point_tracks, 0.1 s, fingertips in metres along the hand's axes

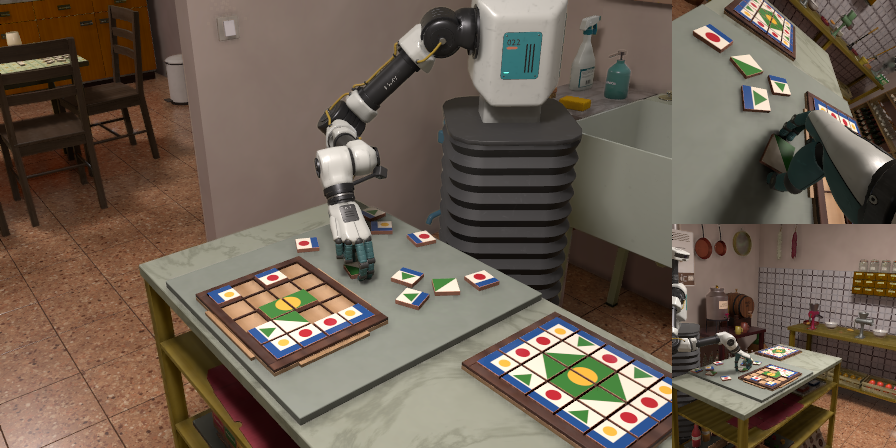R 48 89 1433, 3 89 45, 32 41 -85, 61, tips 15 9 124, 24 85 126, 6 85 126, -10 40 65, -21 39 60. Base. Camera 751, -3 -89 -45
0: (356.4, 214.2, 1.380)
1: (351.0, 256.3, 1.467)
2: (364.1, 274.0, 1.399)
3 thumb: (0.015, 0.009, 0.124)
4 index: (0.024, 0.085, 0.126)
5 middle: (0.006, 0.085, 0.126)
6 ring: (-0.010, 0.040, 0.065)
7 little: (-0.021, 0.039, 0.060)
base: (0.000, 0.000, 0.000)

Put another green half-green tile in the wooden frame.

0: (356.4, 214.5, 1.380)
1: (351.7, 257.3, 1.464)
2: (363.5, 273.3, 1.402)
3 thumb: (0.015, 0.015, 0.124)
4 index: (0.024, 0.080, 0.126)
5 middle: (0.006, 0.080, 0.125)
7 little: (-0.021, 0.039, 0.059)
